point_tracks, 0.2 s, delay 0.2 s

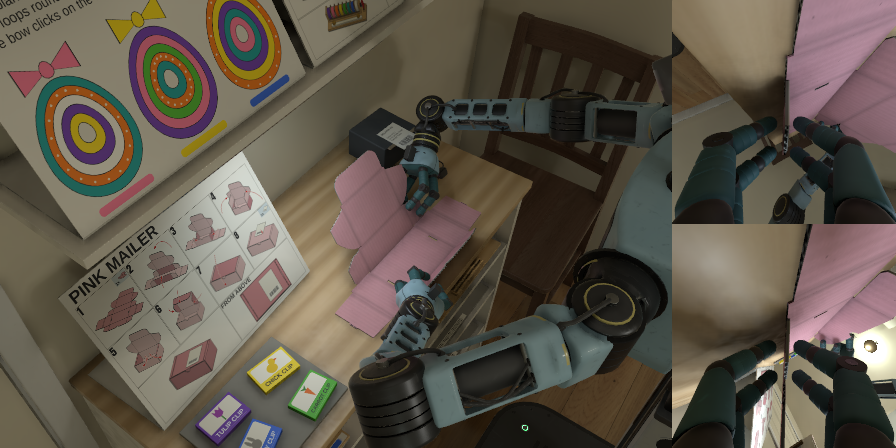R 157 -37 1441, -28 94 -19, 70 6 -71, 17, tips 19 -15 130, 19 18 130, -19 16 130, -19 -15 131. L 172 126 1284, 22 -19 96, -71 -70 3, 16, tips 18 17 131, 19 -15 130, -19 -16 130, -19 15 129. Base. Camera 1066, -1 -68 -73
0: (421.6, 155.1, 1.464)
1: (401.1, 205.8, 1.454)
2: (414.4, 206.5, 1.428)
3: (0.019, -0.015, 0.130)
4: (0.019, 0.018, 0.130)
5: (-0.019, 0.016, 0.130)
6: (-0.019, -0.015, 0.131)
10: (417.2, 307.3, 1.169)
11: (417.3, 281.6, 1.284)
12: (430.5, 294.5, 1.283)
13: (0.018, 0.017, 0.131)
14: (0.019, -0.015, 0.130)
15: (-0.019, -0.016, 0.130)
16: (-0.019, 0.015, 0.129)
base: (0.000, 0.000, 0.000)

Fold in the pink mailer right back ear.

0: (427.2, 150.5, 1.476)
1: (404.9, 200.4, 1.468)
2: (421.4, 201.1, 1.435)
3: (0.019, -0.021, 0.130)
4: (0.019, 0.022, 0.131)
5: (-0.019, 0.021, 0.131)
6: (-0.019, -0.021, 0.130)
10: (417.5, 311.2, 1.148)
11: (414.0, 281.2, 1.263)
12: (433.6, 300.7, 1.262)
13: (0.018, 0.025, 0.130)
14: (0.019, -0.024, 0.131)
15: (-0.019, -0.024, 0.131)
16: (-0.019, 0.024, 0.131)
